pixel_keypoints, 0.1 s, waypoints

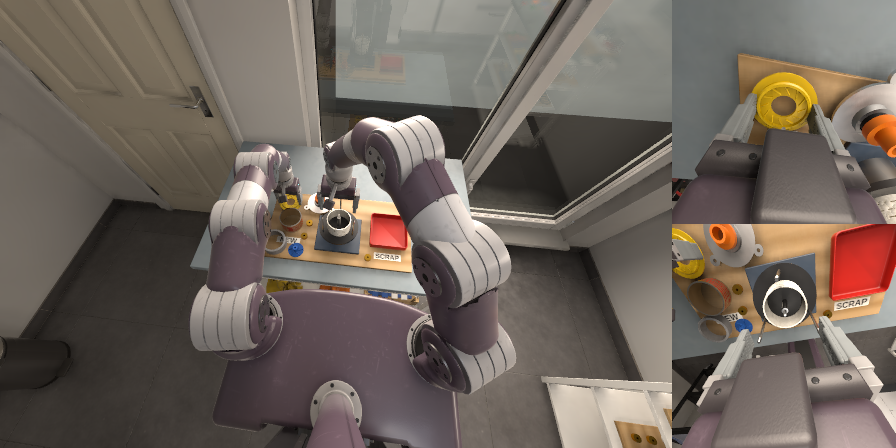R 7 -57 797, 0 49 87, 99 11 -6, 94. L -188 -99 1033, 0 49 87, 99 11 -6, 74. Base. Head 7 60. Camera 884, 0 -49 -87

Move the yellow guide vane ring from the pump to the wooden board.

R502436501484469500519475500 L448436502464465502445462501 B500499500 E499499
